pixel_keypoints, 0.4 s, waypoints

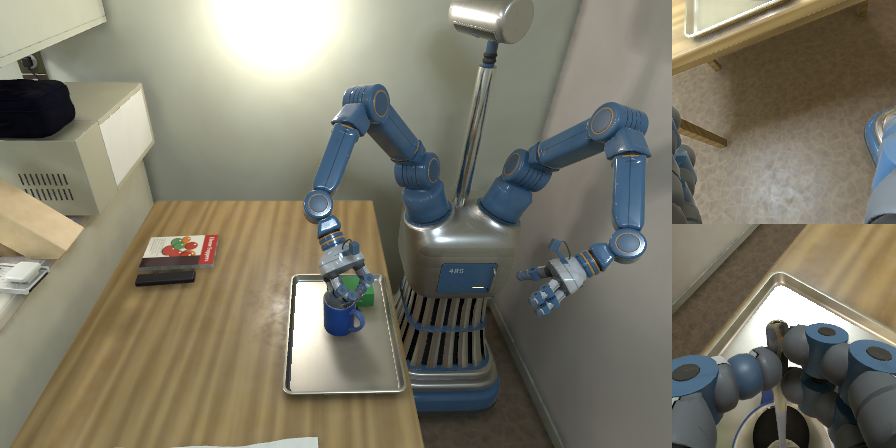R 43 158 987, 39 90 -17, -84 28 -45, 0, tips 0 -13 108, 15 9 111, -15 9 112. L 464 153 1037, -83 47 31, 14 -35 93, 115, tips 0 72 116, 15 -71 117, -15 -71 117. Camera 833, 2 -83 -56

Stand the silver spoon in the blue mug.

R497531500523598503512606497t500492500i500509499m500509499 L744561500
